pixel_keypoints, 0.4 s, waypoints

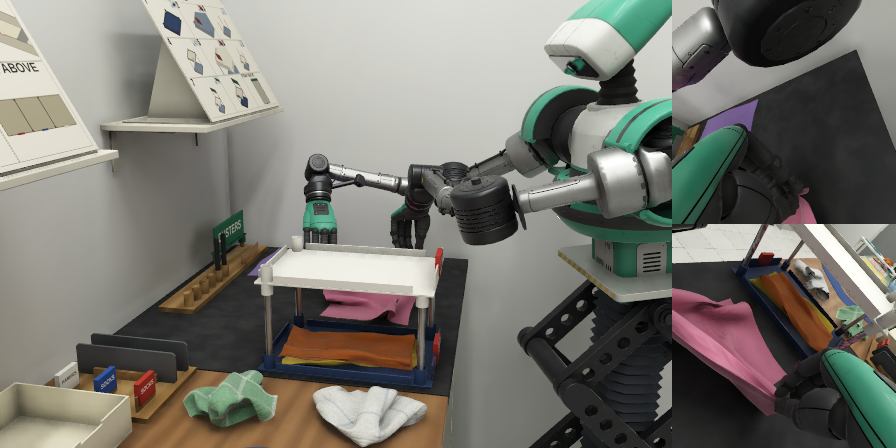R -19 84 1544, 0 97 25, 12 25 -96, 0, tips 17 55 122, 21 68 125, 3 61 125, -13 60 122, -27 62 110. L 186 63 1560, 1 97 25, 18 24 -95, 0, tips 14 -35 123, 24 -44 124, 3 -46 125, -13 -47 122, -28 -49 110. Base. Camera 556, 0 -97 -25

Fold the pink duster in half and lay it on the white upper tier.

R494455497493530497493534497t501514493i499489497m501494498r500500500l500500500 L584448490584526489582523490t503484494i496508497m501505497r500500500l500500500 B500500500
